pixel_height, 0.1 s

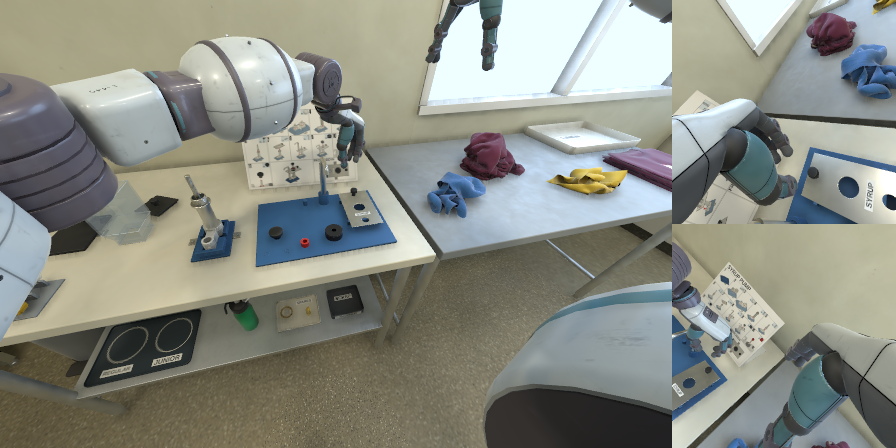R 279 68 631, 0 100 0, -54 0 84, 119, tips 21 -14 152, 30 130 154, 6 130 155. L 38 319 636, 0 100 -1, -54 -1 -84, 28, tips 21 -33 153, 34 -82 155, 9 -82 154. Base. Camera 478, 0 68 73, 100 0 0

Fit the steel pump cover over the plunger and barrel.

R458056411500500500500t500500500 L352169117501500500500t500500500i500500500m500500500 B500500500
